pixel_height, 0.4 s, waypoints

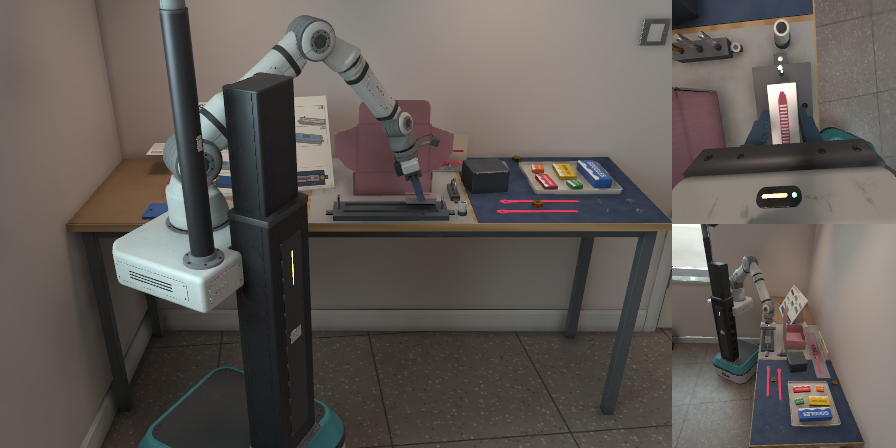R 235 775 1713, 33 95 -1, -2 0 -100, 39. Base. Camera 839, -1 45 89, 100 1 0

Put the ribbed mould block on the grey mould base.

R419195056500500500490 B500500500
